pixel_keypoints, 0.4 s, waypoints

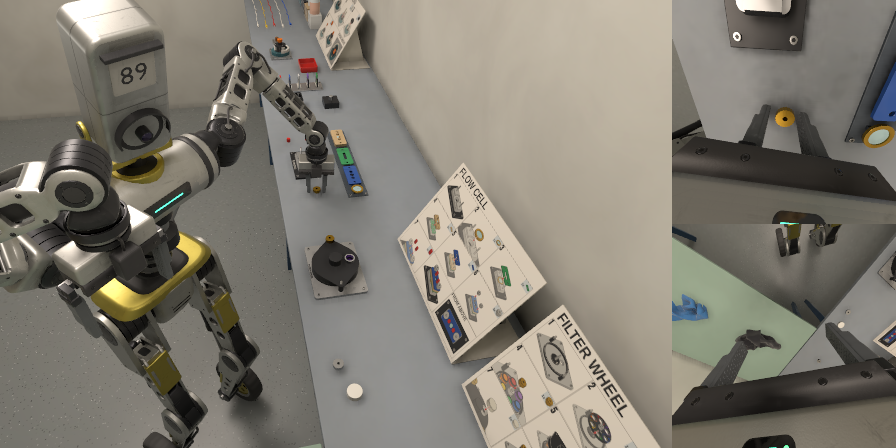R -281 100 643, -3 73 68, 55 -56 62, 110. L -64 -117 1541, -4 73 68, 100 1 4, 38. Base. Camera 1833, 3 -73 -68

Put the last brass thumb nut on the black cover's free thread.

R269514500 L480401500482446499477445500 B500500500
